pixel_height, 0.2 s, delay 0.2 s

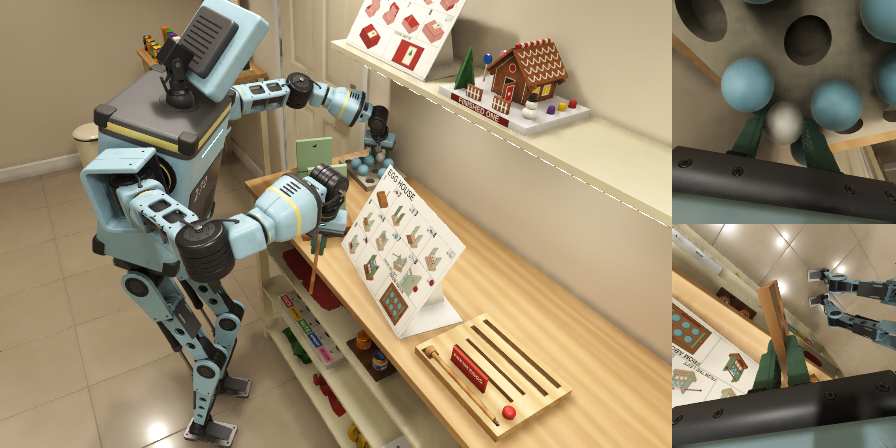R -35 783 991, -12 98 13, -99 -13 7, 9. L 191 954 1798, 13 94 32, -94 2 33, 42. Base. Camera 999, 1 58 81, 100 -1 0

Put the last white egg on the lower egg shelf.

R317248217500500500491 L380144102498498500496 B500500500
